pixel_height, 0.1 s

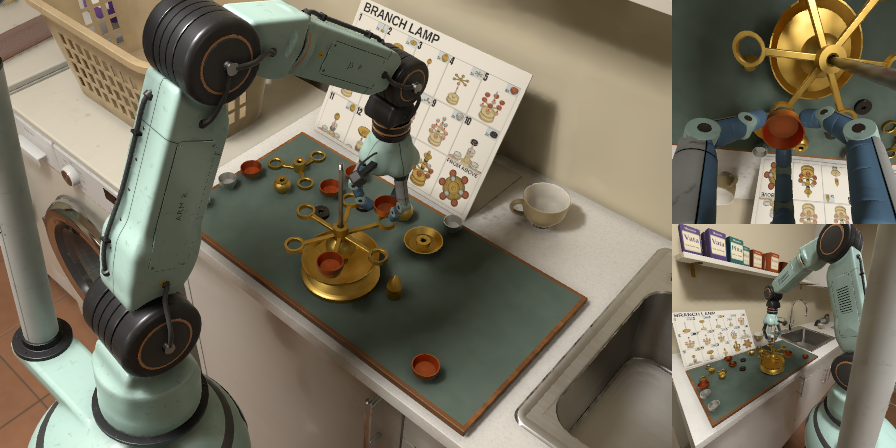R 83 855 944, -1 100 0, -41 0 91, 38, tips 0 -27 146, 23 12 145, -24 13 146. Base. Camera 1014, 0 69 72, 100 0 0

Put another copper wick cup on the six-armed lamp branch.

R385211142500500500486t500506497i494496498m507494497 B500500500
